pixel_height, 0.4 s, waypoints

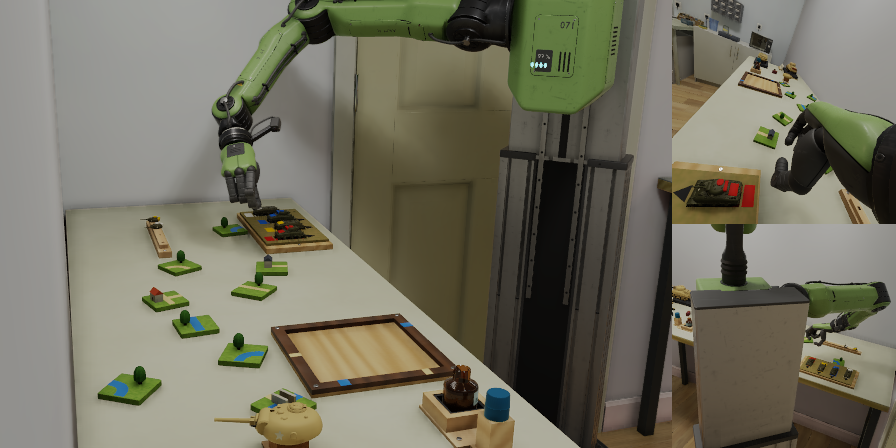R -139 382 1442, 24 95 -21, -1 -22 -98, 12, tips 18 28 107, 17 66 108, 7 44 74, -10 40 66. Base. Camera 463, 1 27 96, 100 -3 0

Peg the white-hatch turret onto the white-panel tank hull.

R217214079490550510500t500500501i500500500m500500500r500500500 B500500500
